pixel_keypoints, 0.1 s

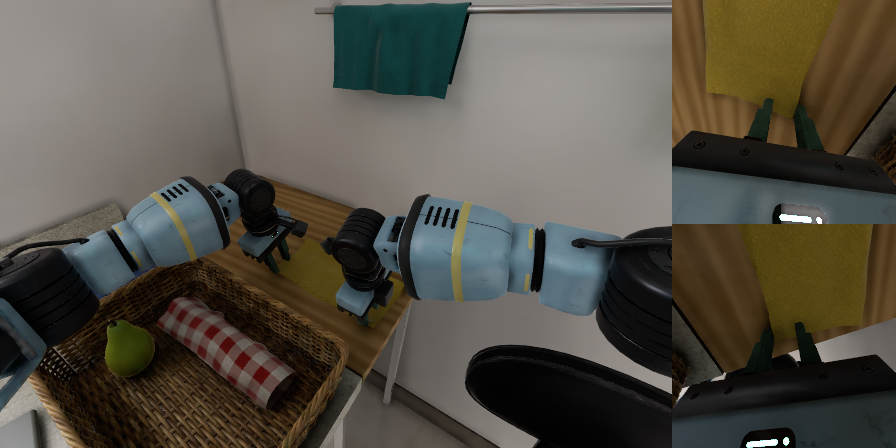R 62 167 573, 12 69 71, 54 -65 54, 30. L -129 87 685, 13 69 71, -54 65 -53, 30. Base. Head 10 35. Camera 1393, 0 -82 -57

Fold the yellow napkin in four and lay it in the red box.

R527569485522643480536612484 L427496488433564484448541487 B500500500 E500499
